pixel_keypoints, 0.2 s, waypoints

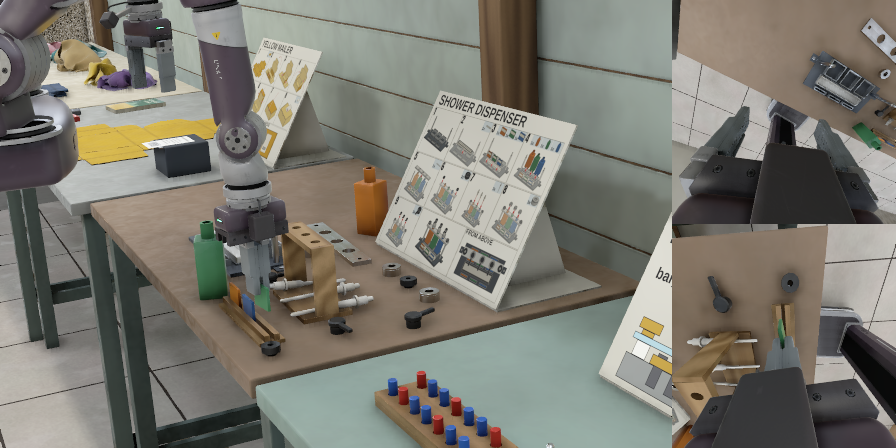R -115 88 1643, 8 96 28, -86 21 -46, 4. L -349 -269 2141, 8 96 28, 65 17 -74, 94. Base. Camera 615, -7 -96 -28

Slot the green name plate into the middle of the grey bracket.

R410410490423527491413533489 L310195500334293500303286500
